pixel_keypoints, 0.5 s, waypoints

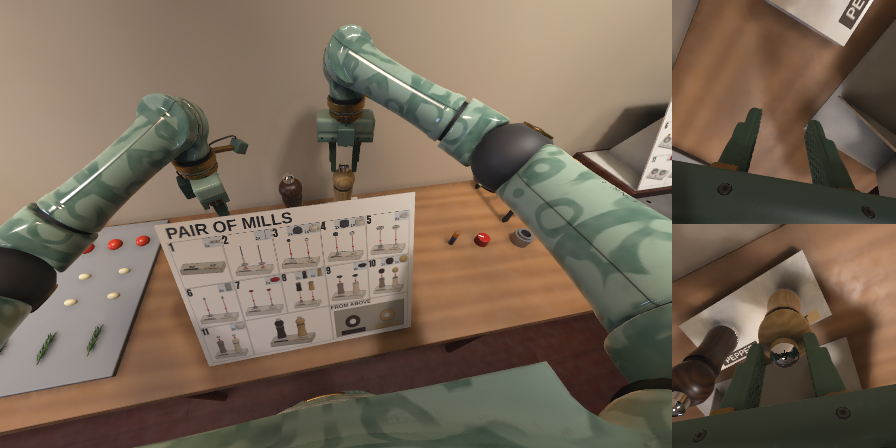R 18 -135 547, 0 64 77, 100 0 0, 36. L -249 -24 529, 0 63 77, 52 66 -54, 41. Base. Head -9 51. Camera 545, 0 -63 -77

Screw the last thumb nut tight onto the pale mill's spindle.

R509335499503412502511412499 L365418500392496500385470500 B500500500 E500500
